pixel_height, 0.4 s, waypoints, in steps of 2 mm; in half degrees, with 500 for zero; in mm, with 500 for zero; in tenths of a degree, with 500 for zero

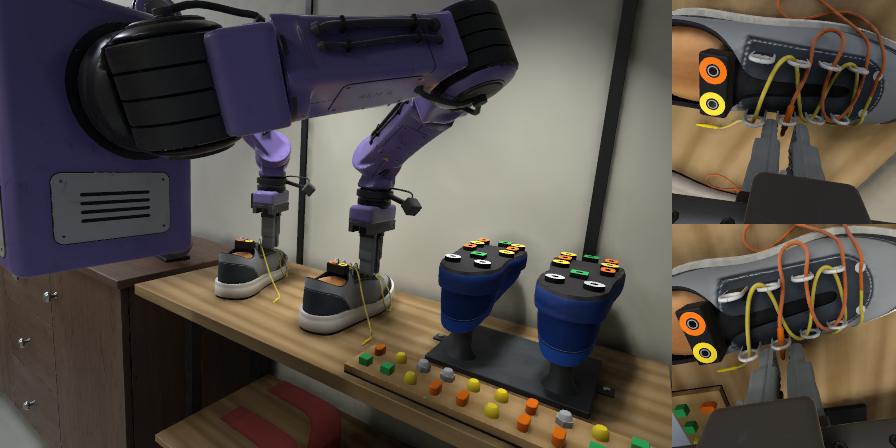R 77 219 780, -1 100 0, 59 1 81, 11. L -144 220 955, 0 100 0, 28 0 96, 13. Base. Camera 1124, 1 17 98, 100 -5 0

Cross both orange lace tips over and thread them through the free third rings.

R368267452500500500489 L269241452500500500487 B500500501
